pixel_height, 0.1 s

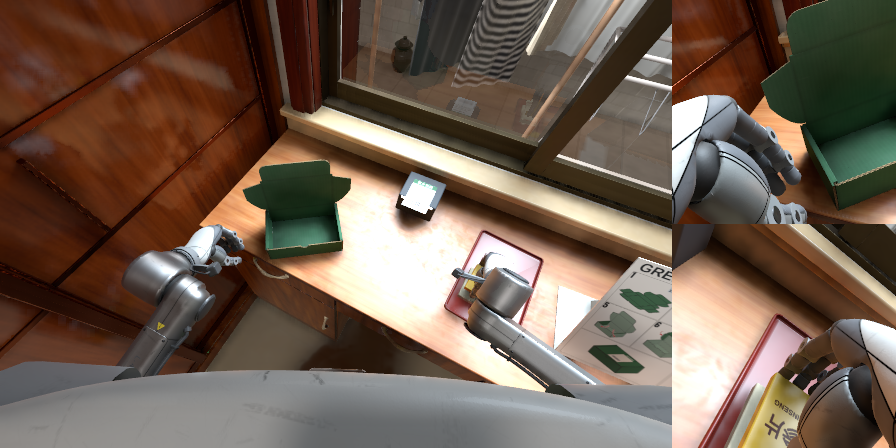R 384 763 300, 3 100 3, 58 -4 81, 80, tips 11 4 134, 25 100 136, 6 100 135, -11 99 131. L -244 662 327, 33 94 13, 15 8 -99, 16, tips 16 -34 134, 25 -67 135, 7 -67 136, -11 -67 131. Base. Head 2 58. Camera 816, 0 85 53, 100 0 0

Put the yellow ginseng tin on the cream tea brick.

R475280041500497501485t500518500i500491501m500495499r500497500 L236252154500500500499t500500500 B500500500
